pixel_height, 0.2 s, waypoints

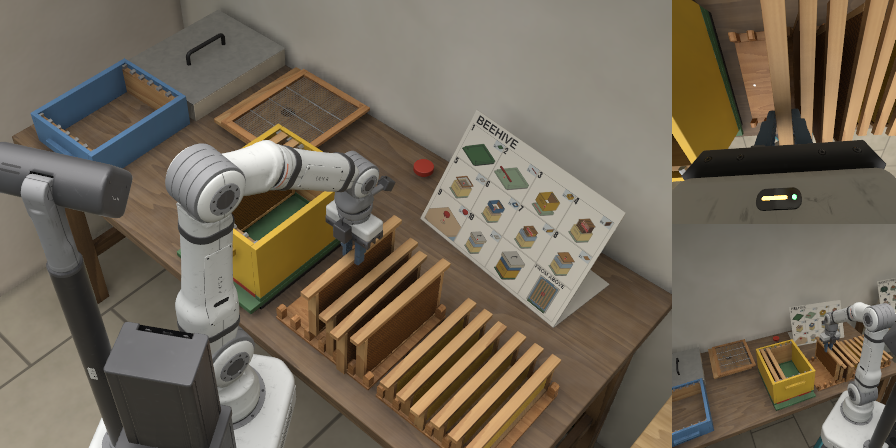R 38 1354 1176, 0 100 0, 74 0 -68, 21. Base. Camera 1552, 0 73 68, 100 0 0

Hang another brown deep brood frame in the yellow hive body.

R348230255500500500479
